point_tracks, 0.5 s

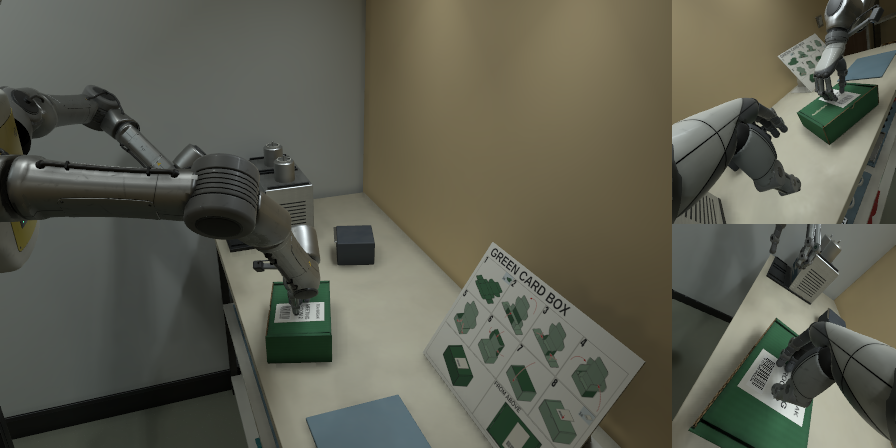R -95 187 1311, 1 91 42, -7 -42 91, 27, tips 15 29 134, 25 72 136, 6 73 136, -11 72 131. L -244 16 1499, 21 96 20, -94 15 31, 74, tips 11 -6 134, 25 -96 135, 7 -96 135, -11 -97 132. Base. Camera 1651, -1 -90 -43
0: (292.3, 257.6, 1.261)
1: (294.4, 308.6, 1.290)
2: (294.4, 297.6, 1.332)
3: (0.015, 0.029, 0.134)
4: (0.025, 0.072, 0.136)
5: (0.006, 0.073, 0.136)
6: (-0.011, 0.072, 0.131)
10: (232.4, 185.3, 1.475)
11: (228.2, 231.4, 1.514)
12: (259.6, 226.4, 1.485)
13: (0.011, -0.006, 0.134)
14: (0.025, -0.096, 0.135)
15: (0.007, -0.096, 0.135)
16: (-0.011, -0.097, 0.132)
base: (0.000, 0.000, 0.000)

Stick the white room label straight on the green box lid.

0: (279.8, 261.0, 1.264)
1: (282.2, 311.8, 1.292)
2: (282.5, 301.0, 1.334)
4: (0.025, 0.071, 0.136)
5: (0.006, 0.072, 0.136)
10: (231.9, 185.2, 1.475)
11: (227.8, 231.3, 1.514)
12: (259.1, 226.3, 1.484)
